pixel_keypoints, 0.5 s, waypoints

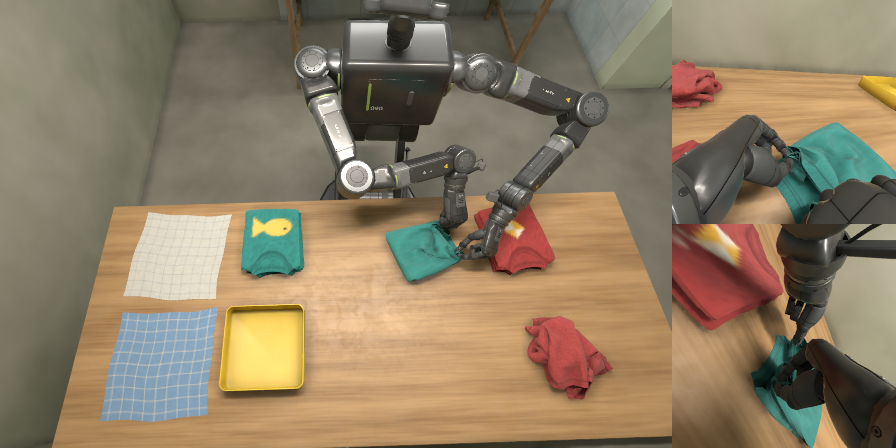R 337 1 1135, -31 51 80, 37 84 -39, 0, tips 15 39 124, 16 55 125, 7 45 63, -10 43 56, -22 42 51. L 375 86 1089, -68 38 63, -12 -90 42, 0, tips 16 -39 123, 17 -56 124, 7 -45 63, -10 -43 56, -22 -42 51. Base. Camera 1074, -1 -42 -91

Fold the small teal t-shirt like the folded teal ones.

R628469508603494509608506505t501509497i501491497m500500501r500500500l500500500 L660521508t500494498i501506498m500500500r500500500l500500500 B500500500
